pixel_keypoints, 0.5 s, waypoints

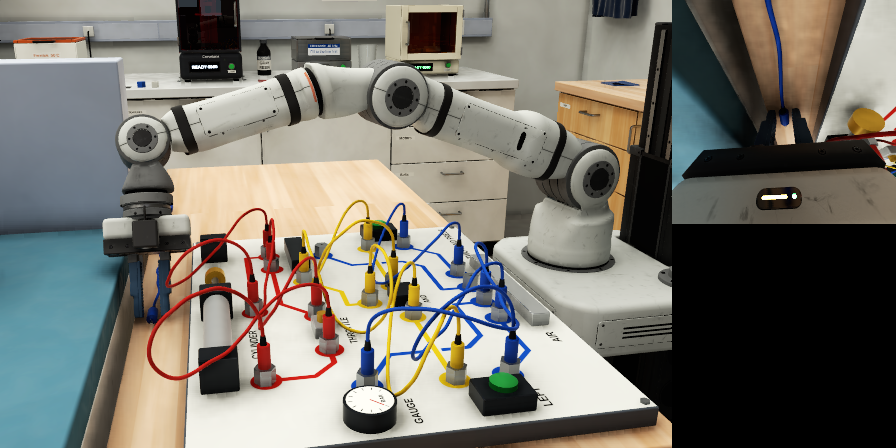R -246 112 904, 8 99 -11, 98 -6 17, 22. Base. Camera 402, 0 -95 -31

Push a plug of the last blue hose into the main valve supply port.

R312488499308621501324619497 B500500500
